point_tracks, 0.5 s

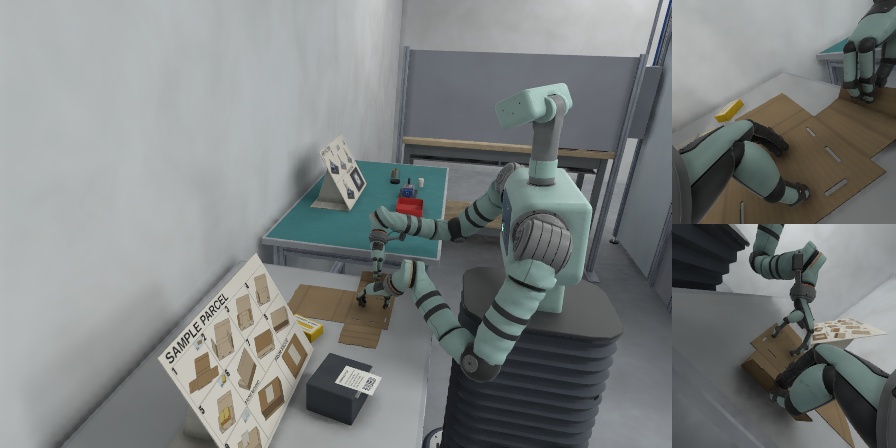R 135 174 1561, -7 98 18, -23 16 -96, 0, tips 13 31 103, 18 40 105, 7 41 103. L 116 241 1434, 1 73 68, 97 16 -19, 49, tips 13 -9 105, 17 -71 105, 3 -71 105. Base. Camera 787, 2 -92 -38
0: (379.2, 240.3, 1.539)
1: (376.5, 275.1, 1.571)
2: (375.6, 276.7, 1.552)
3: (0.013, 0.031, 0.103)
4: (0.018, 0.040, 0.105)
5: (0.007, 0.041, 0.103)
10: (375.4, 277.1, 1.352)
11: (385.0, 305.2, 1.427)
12: (362.3, 300.8, 1.440)
13: (0.013, -0.009, 0.105)
14: (0.017, -0.071, 0.105)
15: (0.003, -0.071, 0.105)
base: (0.000, 0.000, 0.000)

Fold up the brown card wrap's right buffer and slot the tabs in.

0: (376.8, 246.9, 1.502)
1: (375.7, 277.5, 1.563)
2: (374.8, 280.7, 1.546)
3: (0.017, 0.062, 0.086)
4: (0.015, 0.017, 0.090)
5: (0.005, 0.034, 0.099)
10: (375.4, 280.2, 1.356)
11: (385.8, 308.5, 1.431)
12: (361.0, 303.6, 1.445)
13: (0.008, -0.004, 0.104)
14: (0.017, -0.070, 0.105)
15: (0.003, -0.074, 0.107)
